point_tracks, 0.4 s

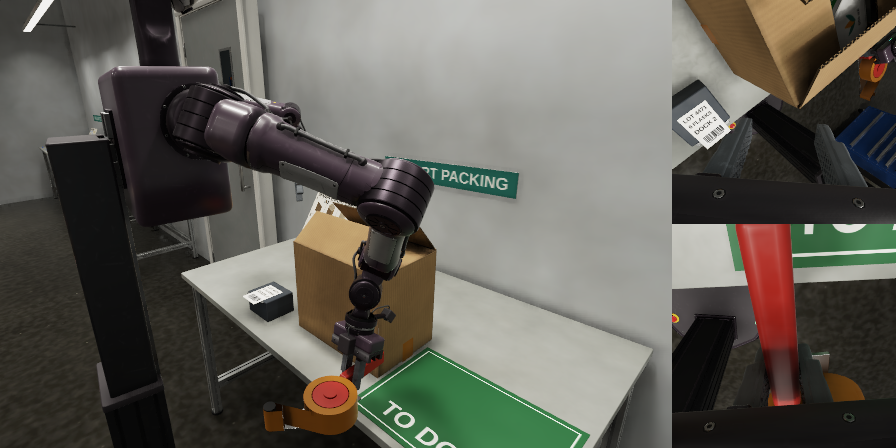R 32 347 874, -15 98 14, 69 21 -70, 22. L -118 -97 1287, 12 95 -28, 11 -29 -95, 55. Base. Camera 725, -3 -95 -32
0: (358.3, 328.9, 0.857)
1: (342.9, 375.6, 0.888)
2: (356.4, 384.7, 0.859)
10: (295.3, 159.6, 1.320)
11: (299.0, 188.8, 1.251)
12: (298.4, 197.2, 1.322)
base: (0.000, 0.000, 0.000)

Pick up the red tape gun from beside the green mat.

0: (358.7, 328.2, 0.858)
1: (346.4, 377.3, 0.881)
2: (352.9, 381.7, 0.867)
10: (295.3, 159.7, 1.321)
11: (299.0, 188.8, 1.252)
12: (298.4, 197.2, 1.323)
base: (-0.027, 0.114, -0.206)
